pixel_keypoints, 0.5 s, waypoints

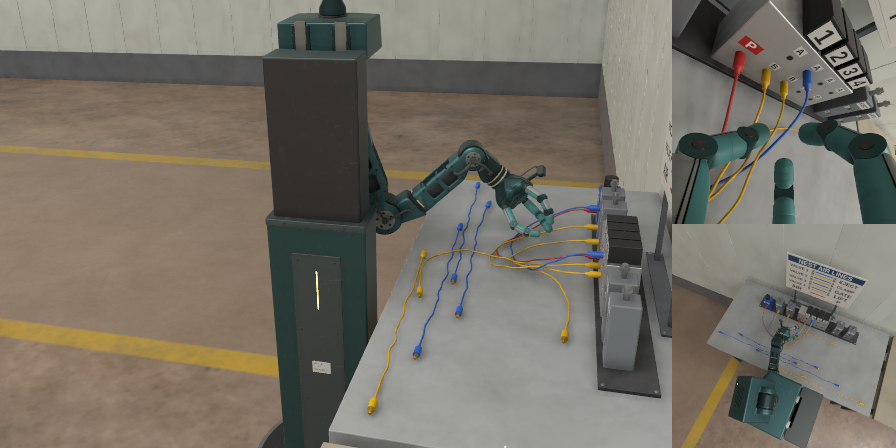R 496 5 1795, 52 72 -45, -57 -9 -81, 31, tips 0 -23 153, 21 12 152, -21 12 153. Base. Camera 874, -4 -91 -40

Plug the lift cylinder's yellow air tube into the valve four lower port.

R673449500708504502700500499t500500500i500500500m499500500 B424500500
